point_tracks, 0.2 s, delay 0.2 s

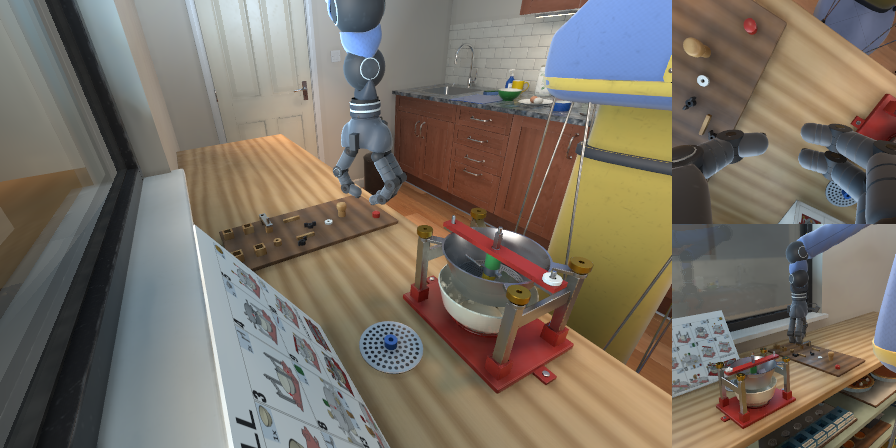R 70 -58 716, 7 87 49, 80 25 -55, 32, tips 0 -28 159, 15 27 160, -15 27 160. Base. Camera 455, -6 -87 -49
0: (365.0, 144.0, 0.657)
1: (356.5, 194.7, 0.730)
2: (376.3, 199.5, 0.701)
3: (0.000, -0.028, 0.159)
4: (0.015, 0.027, 0.160)
5: (-0.015, 0.027, 0.160)
base: (0.000, 0.000, 0.000)

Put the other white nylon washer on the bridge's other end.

0: (337.4, 156.3, 0.758)
1: (333.7, 199.2, 0.834)
2: (347.6, 204.8, 0.799)
